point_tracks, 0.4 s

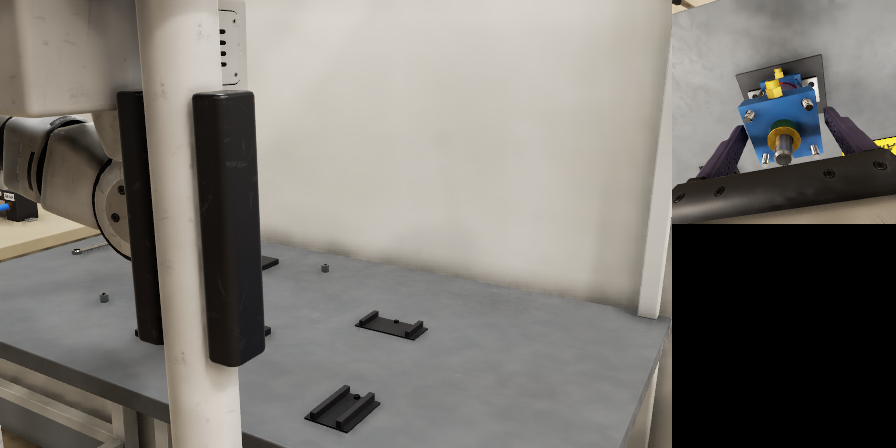R -202 29 1021, -1 97 25, -85 -14 51, 94. Base. Camera 430, 0 -97 -25
0: (194.7, 162.7, 0.991)
1: (227.9, 248.8, 0.992)
2: (170.3, 237.2, 1.050)
base: (0.000, 0.000, 0.000)

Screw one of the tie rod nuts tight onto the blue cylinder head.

0: (193.6, 133.2, 0.982)
1: (227.2, 220.2, 0.983)
2: (169.0, 210.2, 1.040)
